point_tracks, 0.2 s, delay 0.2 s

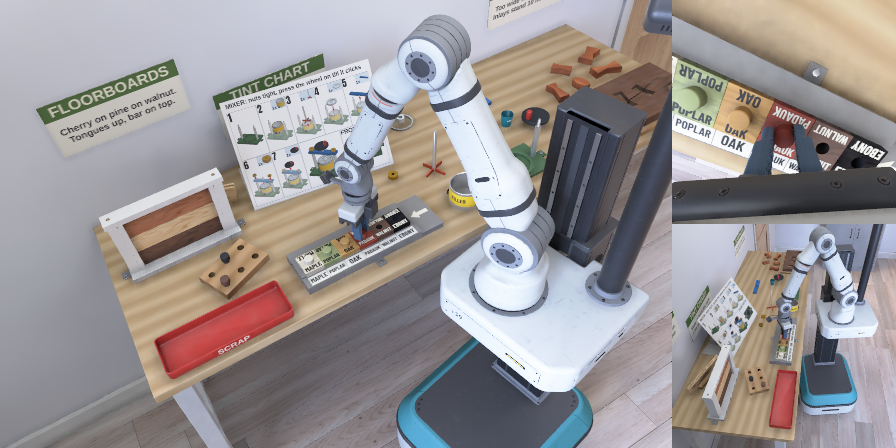R 63 18 1429, 11 67 73, 51 -67 54, 22. Base. Camera 1119, -10 -67 -73
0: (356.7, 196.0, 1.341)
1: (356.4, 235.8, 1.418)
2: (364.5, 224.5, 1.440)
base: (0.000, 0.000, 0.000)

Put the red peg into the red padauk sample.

0: (356.1, 196.3, 1.342)
1: (354.4, 238.1, 1.414)
2: (365.4, 222.7, 1.445)
